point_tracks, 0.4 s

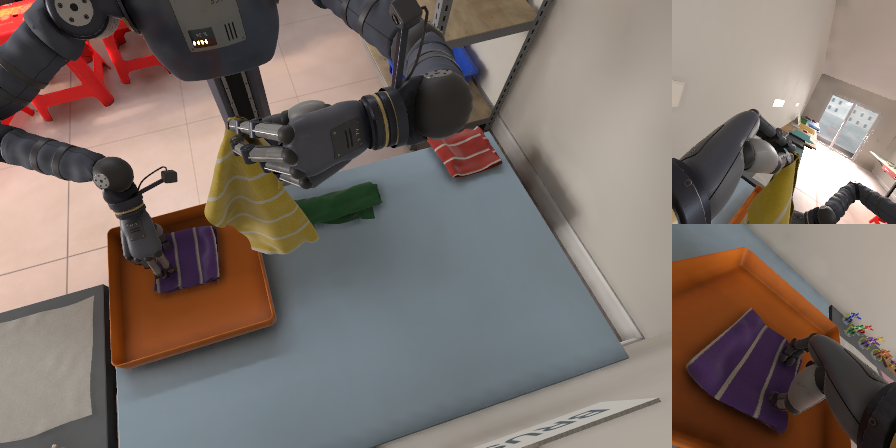R -389 78 900, 6 48 88, 29 83 -47, 50, tips 14 15 124, 24 79 125, 6 80 126, -10 40 66, -22 39 60. L -104 -102 431, -91 -10 40, 38 -59 71, 0, tips 14 -39 125, 24 -50 126, 5 -50 127, -10 -43 56, -22 -42 51. Base. Camera 847, -3 -45 -89
0: (141.0, 233.0, 0.795)
1: (165.7, 243.7, 0.917)
2: (168.2, 270.0, 0.883)
3: (0.014, 0.015, 0.124)
4: (0.024, 0.079, 0.125)
5: (0.006, 0.080, 0.126)
6: (-0.010, 0.040, 0.066)
7: (-0.022, 0.039, 0.060)
10: (340.3, 131.3, 0.383)
11: (246.0, 127.1, 0.438)
12: (236.1, 134.8, 0.424)
13: (0.014, -0.039, 0.125)
14: (0.024, -0.050, 0.126)
15: (0.005, -0.050, 0.127)
16: (-0.010, -0.043, 0.056)
17: (-0.022, -0.042, 0.051)
base: (0.000, 0.000, 0.000)

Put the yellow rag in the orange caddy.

0: (125.7, 234.3, 0.798)
1: (152.2, 244.4, 0.920)
2: (154.2, 271.3, 0.886)
3: (0.013, 0.013, 0.124)
4: (0.023, 0.079, 0.125)
5: (0.006, 0.080, 0.125)
6: (-0.010, 0.040, 0.065)
7: (-0.021, 0.039, 0.060)
10: (340.1, 131.6, 0.382)
11: (245.8, 127.4, 0.438)
12: (235.9, 135.2, 0.424)
13: (0.017, -0.058, 0.119)
14: (0.021, -0.042, 0.122)
15: (0.005, -0.040, 0.121)
16: (-0.011, -0.042, 0.056)
17: (-0.021, -0.042, 0.051)
